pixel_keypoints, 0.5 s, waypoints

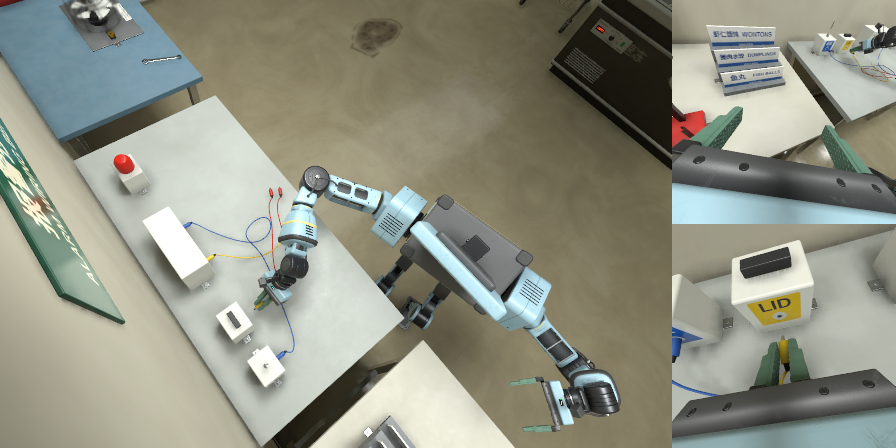R -265 280 1282, -62 68 39, -64 -73 24, 14. L 545 537 1091, -90 27 33, -13 -91 40, 110. Base. Camera 2186, 13 -42 -90

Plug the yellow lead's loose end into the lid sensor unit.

R441590497422625498419618495 L727762500 B500500500
